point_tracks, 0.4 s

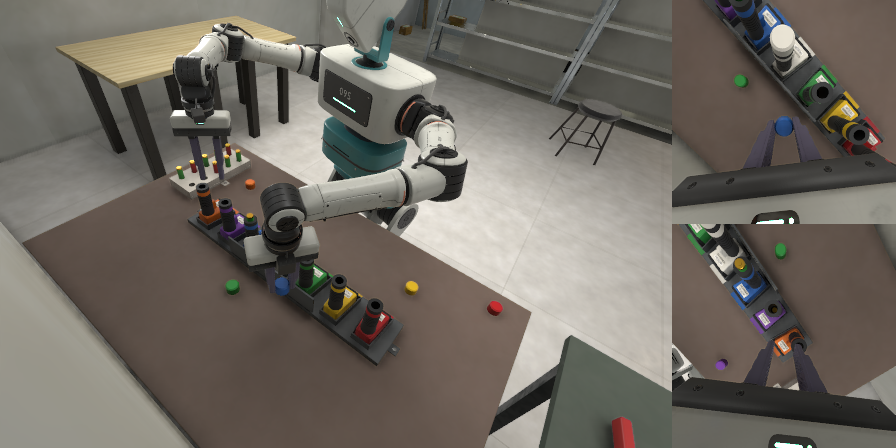R -333 -135 882, -7 77 64, -98 5 -17, 36. L -118 130 715, -14 60 79, 94 -16 29, 32. Base. Camera 747, 9 -71 -70
0: (202.9, 130.7, 0.805)
1: (222.0, 172.6, 0.887)
2: (200.0, 173.1, 0.877)
10: (281.1, 253.6, 0.621)
11: (292.5, 280.3, 0.723)
12: (268.7, 285.5, 0.708)
base: (0.000, 0.000, 0.000)

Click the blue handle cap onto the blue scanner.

0: (184.1, 117.6, 0.855)
1: (202.6, 159.4, 0.933)
2: (183.4, 156.3, 0.936)
10: (254.8, 211.3, 0.609)
11: (261.8, 245.7, 0.706)
12: (252.5, 248.4, 0.699)
